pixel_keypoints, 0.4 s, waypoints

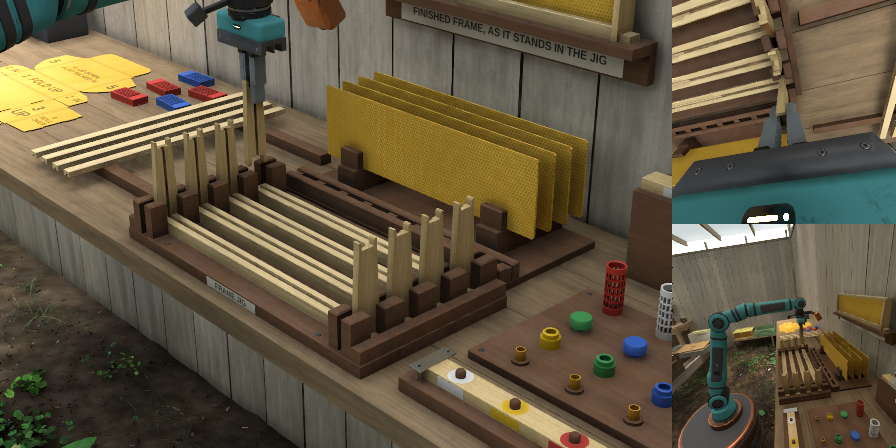R -123 -197 1689, 2 90 43, -65 -31 70, 9. Base. Camera 1550, -2 -90 -43

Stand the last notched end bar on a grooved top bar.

R416215507422332509414327505
